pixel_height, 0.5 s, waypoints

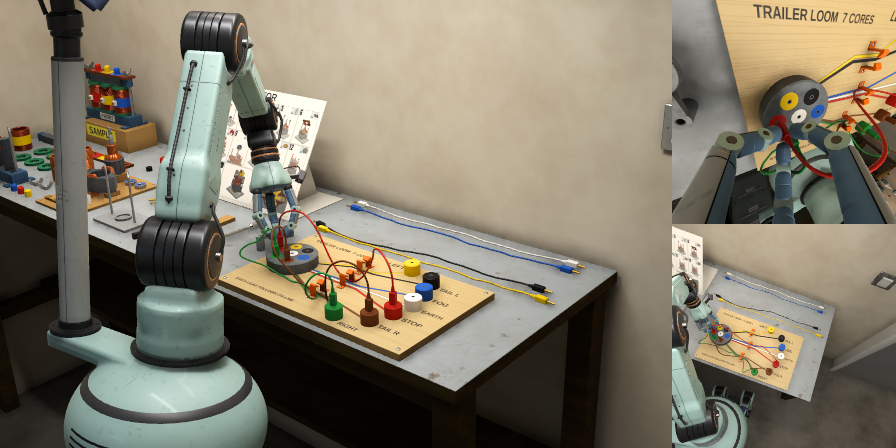R -153 707 1684, 14 90 -42, 23 -45 -87, 13, tips 0 -11 145, 14 8 147, -15 8 147. Base. Camera 782, -2 38 92, 100 5 0

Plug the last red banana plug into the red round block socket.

R278226089538500513509t500493501i503503499m498502500 B500500500
